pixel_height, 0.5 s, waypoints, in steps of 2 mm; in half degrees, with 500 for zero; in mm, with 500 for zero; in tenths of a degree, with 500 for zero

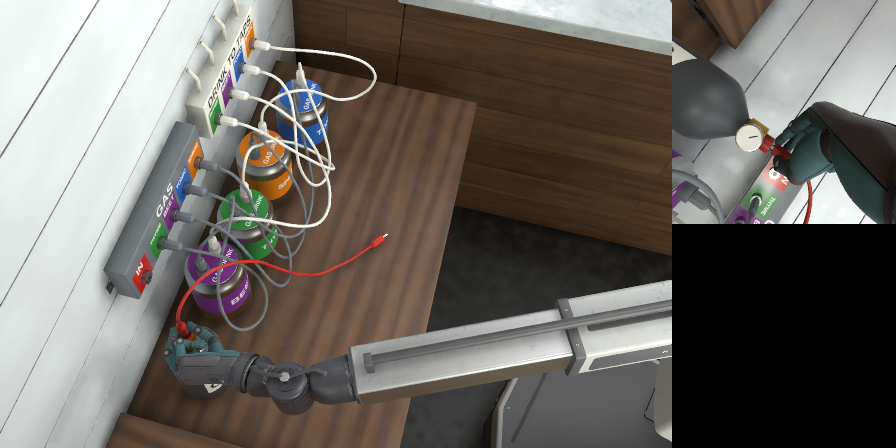R -258 1127 422, -49 17 86, -86 8 -50, 11, tips 13 35 121, 23 62 123, 5 61 123, -8 29 64, -17 31 57. Base. Camera 2155, 0 87 49, 100 0 0

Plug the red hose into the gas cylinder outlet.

R183331513500500499499t499500500i500501500m500501500l501500501 B500500500
